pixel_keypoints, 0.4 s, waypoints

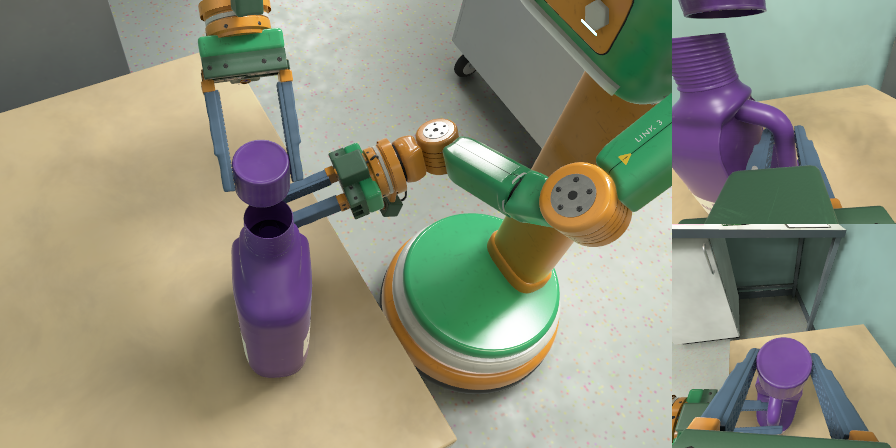R -74 -50 629, 15 98 10, -98 16 -15, 57. L -84 -9 768, -93 38 0, -33 -82 47, 24. Camera 834, 6 -52 -85

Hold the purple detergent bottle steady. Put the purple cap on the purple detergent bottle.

R412292483465466481398481483 L521434500429478493433498508
